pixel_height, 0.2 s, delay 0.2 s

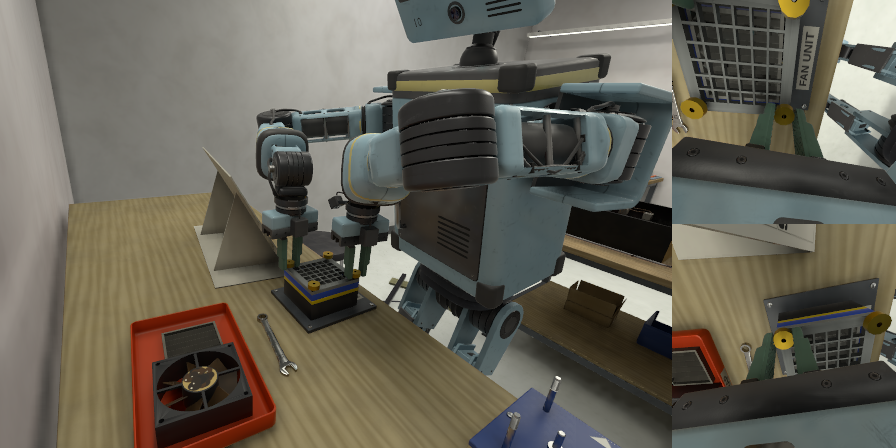R -76 342 677, 1 100 0, 79 -1 62, 22. L 69 340 654, 0 100 0, 89 0 45, 24. Base. Camera 432, 3 34 94, 100 -8 0

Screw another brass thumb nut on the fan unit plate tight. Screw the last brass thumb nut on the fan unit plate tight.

R288261091499511501494 L355270092500511500492 B500500500
